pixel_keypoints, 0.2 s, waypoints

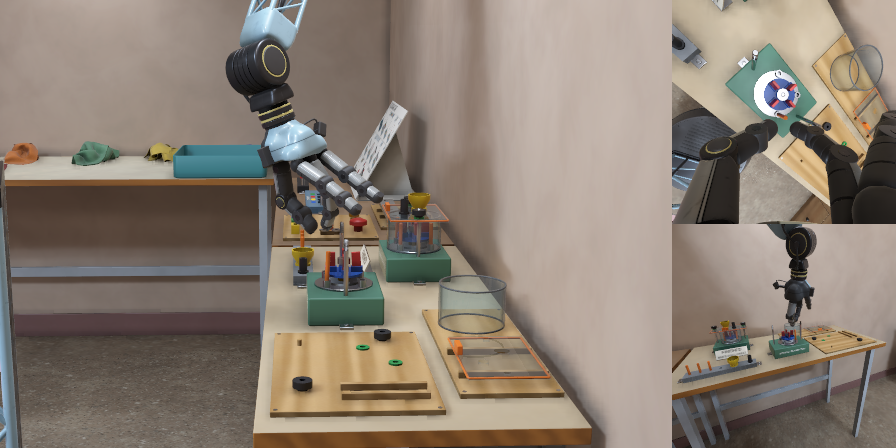R -33 -9 1644, 36 92 17, 69 -14 -71, 15, tips 0 -21 176, 30 123 159, 0 18 178, -30 124 157. Camera 484, 0 -98 -20

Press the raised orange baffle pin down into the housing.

R457396507472497501488490500t500500500i500503498m500500500r500500500
